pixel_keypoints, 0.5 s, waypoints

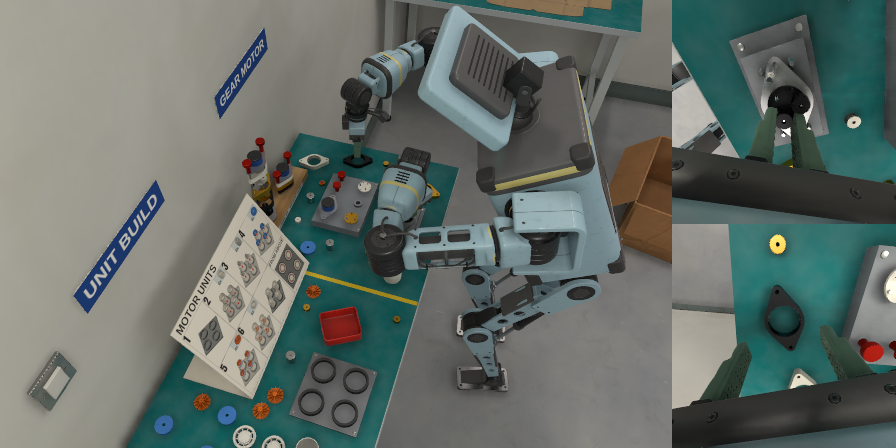R 68 -254 1847, 4 60 80, -3 80 -60, 75. L 219 -39 1709, 4 61 79, -65 -59 48, 17. Base. Camera 1395, -4 -61 -79

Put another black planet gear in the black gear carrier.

R520338500520364500520396500 L575439500566471502579486498 B500500500
